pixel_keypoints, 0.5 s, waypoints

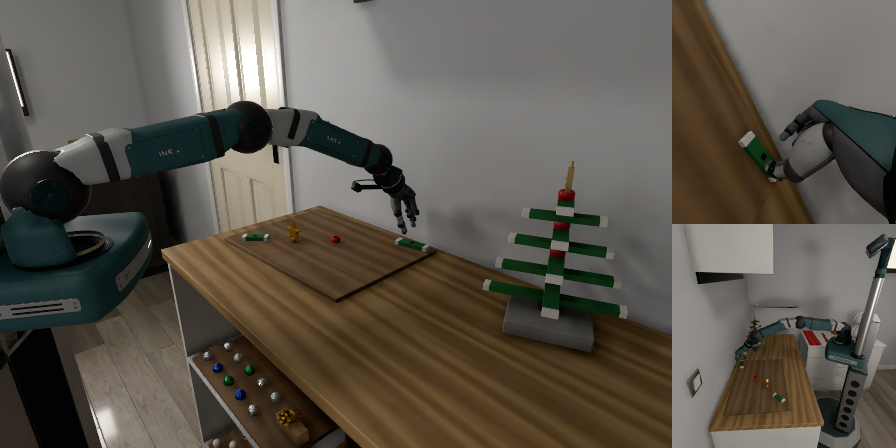R 201 5 1188, 23 95 21, 57 -31 76, 24, tips 15 20 124, 16 74 125, 6 43 74. Base. Camera 1322, -4 -94 -35

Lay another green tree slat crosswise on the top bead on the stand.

R571461500567527510579518508t500499500i500501500m500500500 B500500500
